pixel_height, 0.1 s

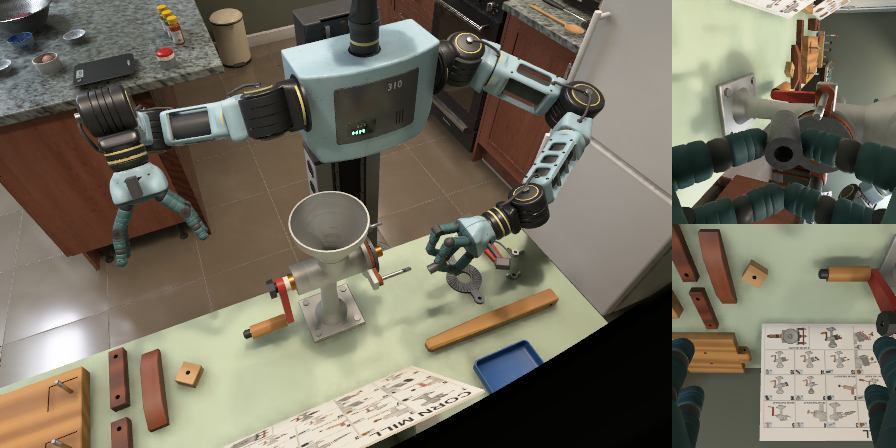R -320 540 439, 19 87 -46, 92 0 38, 112, tips 19 -66 131, 19 66 131, -19 66 131, -19 -66 131. L 145 676 481, -89 31 -33, -29 -95 -11, 14, tips 19 15 109, 19 -15 109, -19 -6 108, -19 7 108. Base. Camera 832, -4 76 65, 100 5 0

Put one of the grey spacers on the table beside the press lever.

R162241292t500500500i500500500m500500500r500500500 L442272129522499443486t500498499i500504498m500502499r500498499 B500500500
